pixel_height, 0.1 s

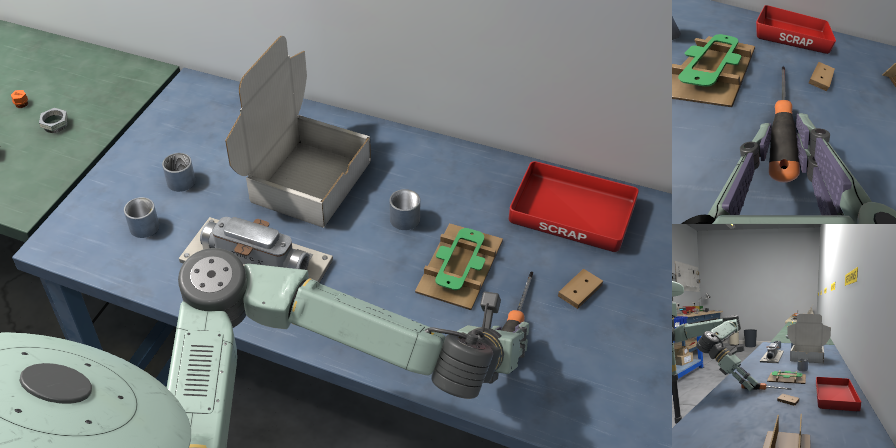R 215 1223 907, 39 64 67, 92 -18 -36, 31. Base. Camera 1249, -3 72 69, 100 5 0

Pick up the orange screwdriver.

R507335026500500500469
